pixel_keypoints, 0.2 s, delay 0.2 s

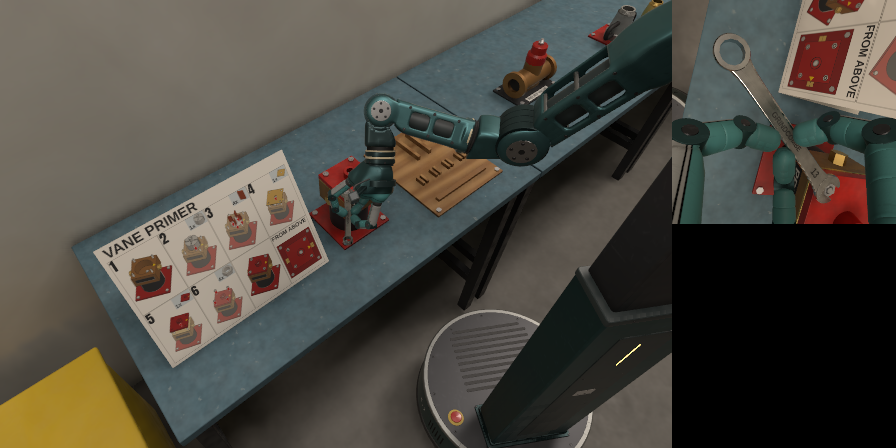R 29 -14 1020, -39 65 66, -44 -75 48, 12, tips 0 -12 135, 15 9 137, -11 7 135. Base. Camera 950, -2 -62 -78

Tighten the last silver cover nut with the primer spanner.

R527435493506494503503483498t500501500i494497496m502498499 B500500500
